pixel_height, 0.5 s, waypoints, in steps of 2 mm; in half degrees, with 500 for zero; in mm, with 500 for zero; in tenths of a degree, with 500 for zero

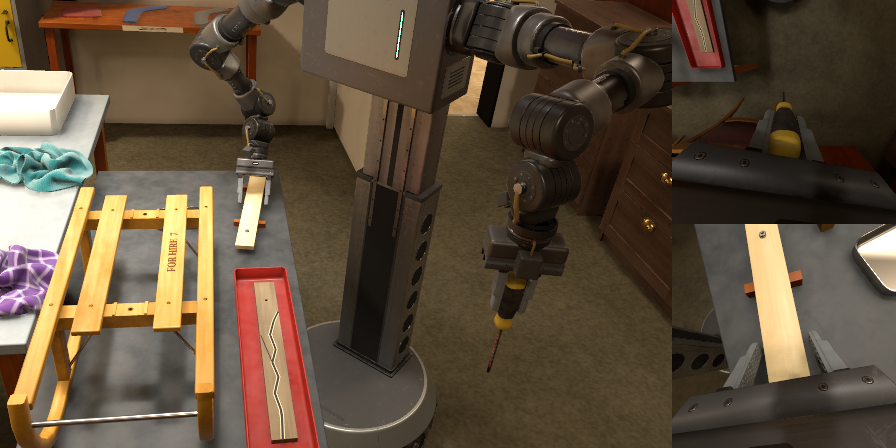R -162 999 1662, 0 82 -58, -100 -1 -1, 66. L 315 608 766, 0 100 0, 100 0 -7, 29. Base. Camera 1744, 5 54 84, 100 -8 0

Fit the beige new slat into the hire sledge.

R252199373501500499473 L508301568500500500471 B500500500
